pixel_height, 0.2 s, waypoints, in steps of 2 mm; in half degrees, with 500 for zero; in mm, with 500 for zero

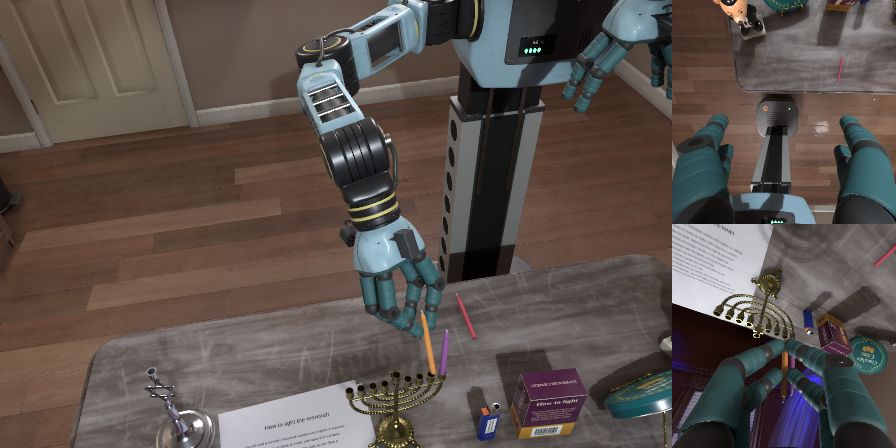R 57 540 422, 27 85 -45, 80 6 60, 0, tips 19 -6 130, 19 7 131, -19 10 131, -19 -9 131. L 372 386 687, 0 100 0, -99 0 -14, 112, tips 19 66 131, 19 -66 131, -19 -66 131, -19 66 131. Camera 1609, -5 66 75, 100 7 0

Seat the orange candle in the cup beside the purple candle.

R411320534499501501500t500502500i500496499m500494498r500505498 L620089611
